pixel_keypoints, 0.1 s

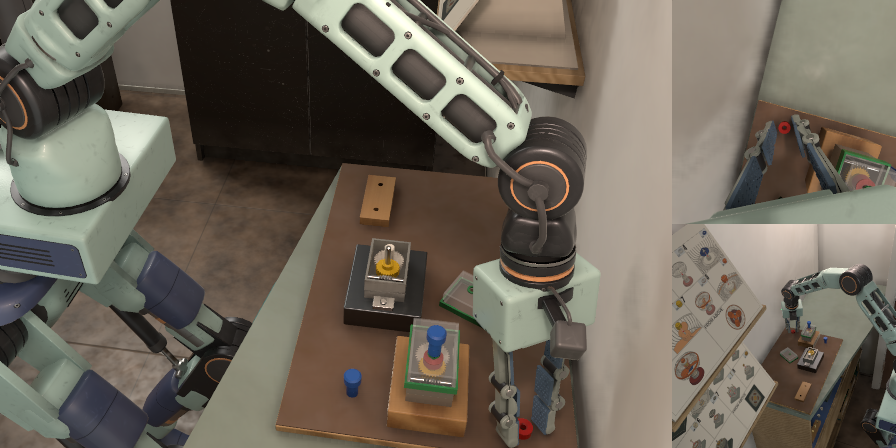R 192 195 729, 8 86 51, -93 24 -26, 29. Camera 669, 0 -75 -66

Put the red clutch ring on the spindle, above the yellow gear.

R696646500709775500668797500
